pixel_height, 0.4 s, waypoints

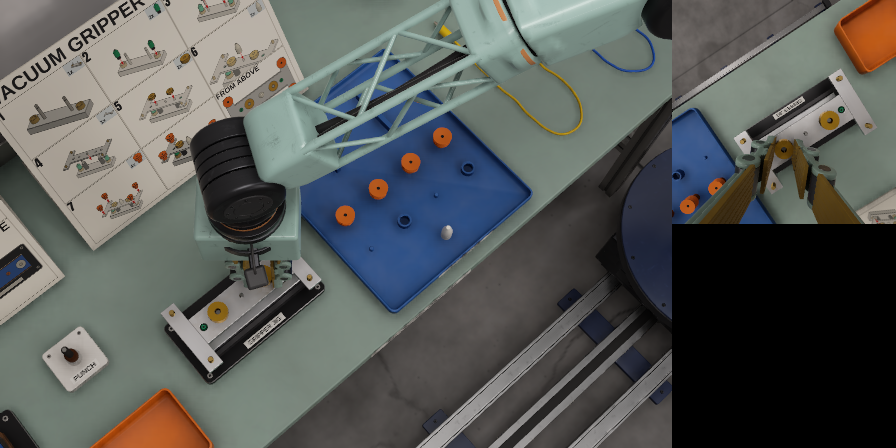R -100 1202 387, 0 100 0, -100 0 0, 27. Base. Camera 1301, 0 93 36, 100 0 0

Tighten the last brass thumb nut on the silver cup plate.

R261271100500574500488 B500500500
